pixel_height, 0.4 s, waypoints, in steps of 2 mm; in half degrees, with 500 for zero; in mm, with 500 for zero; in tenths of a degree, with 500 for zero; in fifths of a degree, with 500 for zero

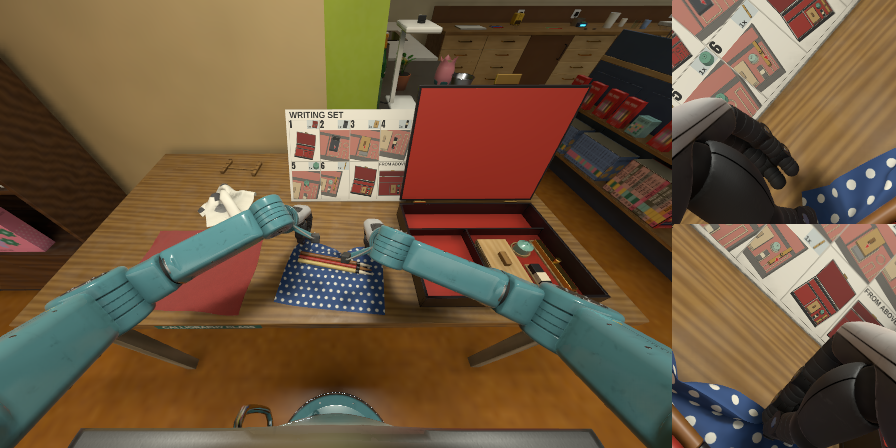R 93 522 375, 0 99 14, 3 -14 99, 0, tips 11 40 125, 18 45 124, 4 49 126. L -92 510 407, 1 100 4, -17 4 -98, 28, tips 15 -25 124, 21 -68 125, 4 -67 125. Base. Head 0 49. Camera 1363, 0 75 66, 100 0 0

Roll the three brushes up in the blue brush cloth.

R368245420501500500500t505519493i501490495m500491495 L305237419500522500486t500493499i500504499m500503499 B500500500 E499500
